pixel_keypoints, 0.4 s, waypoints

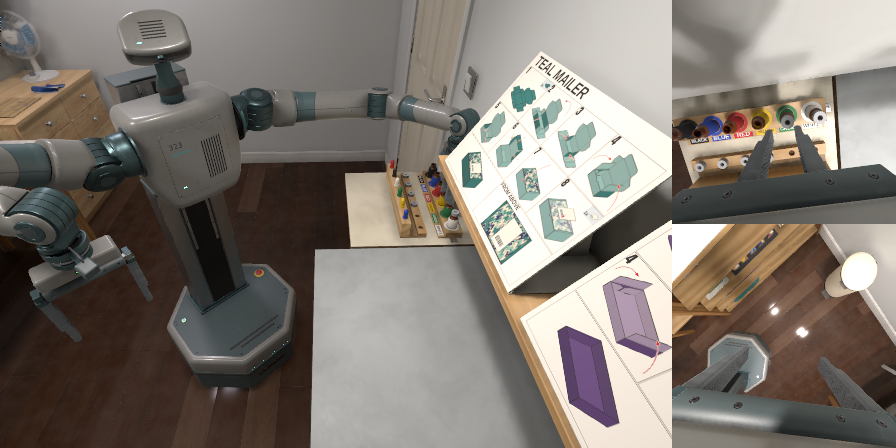R -454 181 734, 0 75 66, -73 46 -51, 128. L 379 -106 1237, 1 75 66, 3 66 -75, 39. Base. Camera 856, 0 -75 -66

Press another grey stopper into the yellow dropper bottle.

R250573500313601500238664500 L587418558584466555581452553 B500500500
